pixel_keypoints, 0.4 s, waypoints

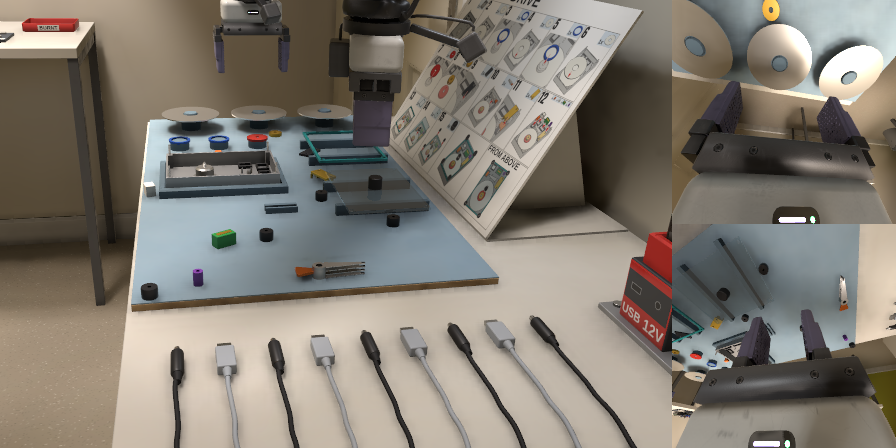R 38 -105 773, -3 92 40, -2 40 -92, 41. L -142 -271 1187, -3 91 40, -97 6 -22, 94. Base. Camera 347, 3 -92 -40

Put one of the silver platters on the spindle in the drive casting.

R540187500 L352184512322293512390292511 B500500500
